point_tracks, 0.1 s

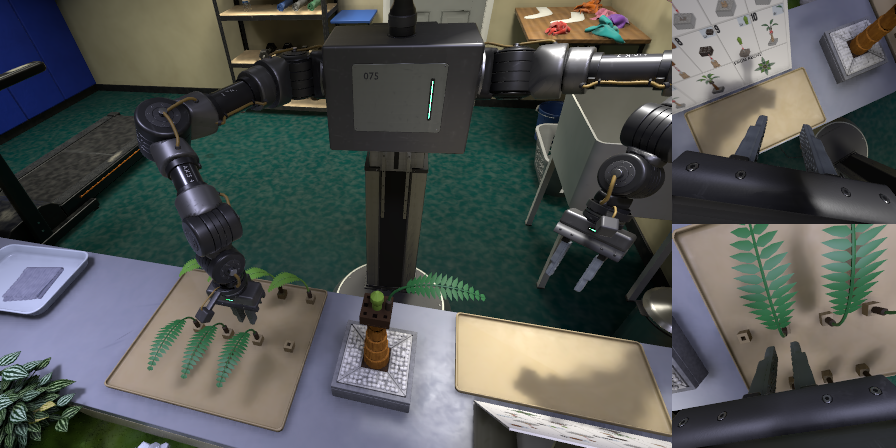R -208 219 858, 8 72 69, -97 -11 23, 19. L 442 101 703, -26 87 41, -65 -48 60, 43. Base. Camera 845, -7 -74 -66
0: (232.1, 285.7, 0.775)
1: (253.7, 317.7, 0.854)
2: (238.7, 314.8, 0.863)
10: (600.0, 221.1, 0.654)
11: (548.5, 266.6, 0.722)
12: (582.2, 285.2, 0.685)
base: (0.000, 0.000, 0.000)

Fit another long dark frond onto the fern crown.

0: (236.1, 296.2, 0.797)
1: (256.7, 326.5, 0.876)
2: (242.1, 323.6, 0.885)
10: (600.1, 221.4, 0.654)
11: (548.6, 266.9, 0.722)
12: (582.3, 285.5, 0.684)
